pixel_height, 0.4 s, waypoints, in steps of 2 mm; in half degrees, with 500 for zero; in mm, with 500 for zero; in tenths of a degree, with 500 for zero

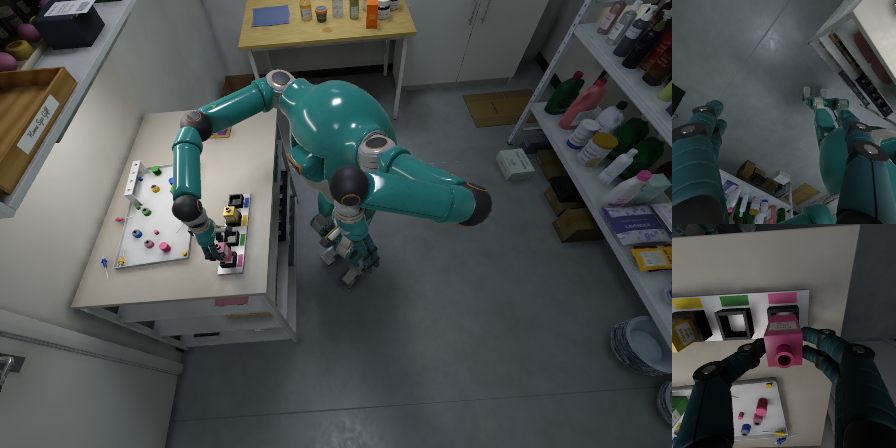R -432 906 471, 0 100 0, 6 0 -100, 32, tips 0 -25 145, 12 24 146, -12 25 146. L 0 681 353, 0 100 0, -68 0 73, 126, tips 0 75 145, 12 -74 147, -12 -74 147. Base. Camera 1874, -4 85 52, 100 5 0

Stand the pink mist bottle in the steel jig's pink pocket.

R219248481499501500485t500513496i500489497m500490497 L349244597 B500500500
